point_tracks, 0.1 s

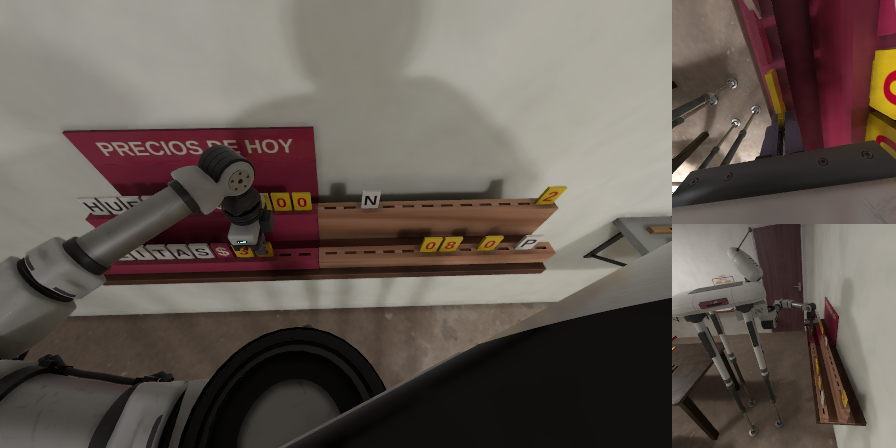R -171 53 576, 0 61 79, -2 -79 61, 6. Base. Head -23 52. Camera 1426, 0 -61 -79
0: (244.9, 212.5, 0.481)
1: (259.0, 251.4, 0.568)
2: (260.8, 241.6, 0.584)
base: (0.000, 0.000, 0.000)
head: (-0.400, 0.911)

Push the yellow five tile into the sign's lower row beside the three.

0: (244.9, 212.5, 0.481)
1: (258.6, 253.3, 0.565)
2: (261.1, 239.9, 0.587)
head: (-0.398, 0.911)
